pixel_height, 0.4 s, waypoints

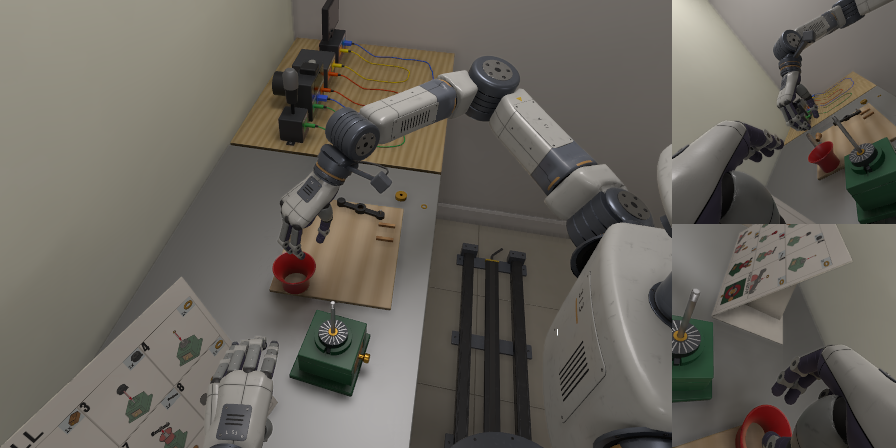R -51 666 589, -2 100 0, -80 -1 -60, 34, tips 14 22 124, 25 71 126, 6 72 126, -10 40 66, -21 40 58. L -97 631 290, 3 82 57, -5 58 -82, 96, tips 15 12 123, 21 -106 124, 4 -106 125, -13 -107 122, -28 -104 102. Base. Camera 835, 0 72 69, 100 0 0

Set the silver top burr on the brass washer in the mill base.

R292211115500485499498t501501500i499499500m500498499r500500500l500500501 L265389203
